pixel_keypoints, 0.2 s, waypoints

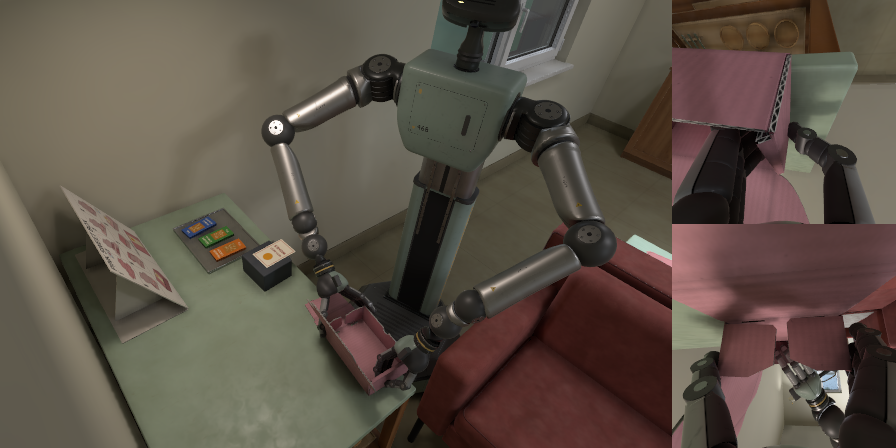R 32 277 1211, 41 90 -13, 83 -31 46, 126, tips 0 -82 141, 23 79 144, 0 80 143, -23 79 144. L 131 402 1101, -55 72 41, 46 68 -57, 3, tips 0 11 143, 23 -11 145, 0 -10 145, -23 -9 145. Base. Camera 1824, 7 -75 -65

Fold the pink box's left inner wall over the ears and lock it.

R493585500491658502529629498t500522508i500489504m500490504r500489504 L578688505551734506548726502t500477487i500500503m500511495r500514492 B500500500
